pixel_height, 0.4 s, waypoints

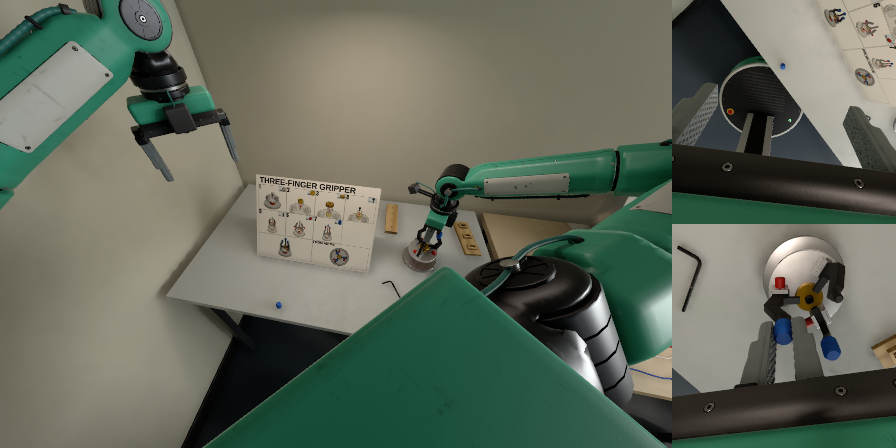R 292 544 453, 0 100 0, 52 0 86, 15. L -258 237 379, 0 100 0, 82 0 57, 110. Base. Camera 706, 0 73 68, 100 0 0

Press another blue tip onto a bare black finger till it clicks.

R427236159500500500485 L201162469500500500500 B500500500
